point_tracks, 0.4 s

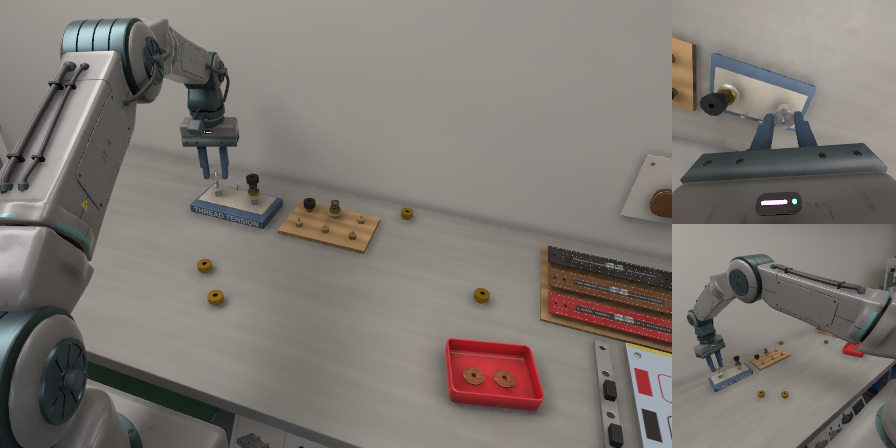R -263 -113 1054, -2 82 58, -100 1 -6, 29. Base. Camera 1435, 3 -81 -58
0: (207.9, 120.1, 0.984)
1: (226.2, 171.6, 1.055)
2: (203.5, 171.6, 1.052)
base: (0.000, 0.000, 0.000)

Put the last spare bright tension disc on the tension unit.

0: (208.4, 124.8, 0.990)
1: (225.2, 175.7, 1.061)
2: (205.4, 175.8, 1.058)
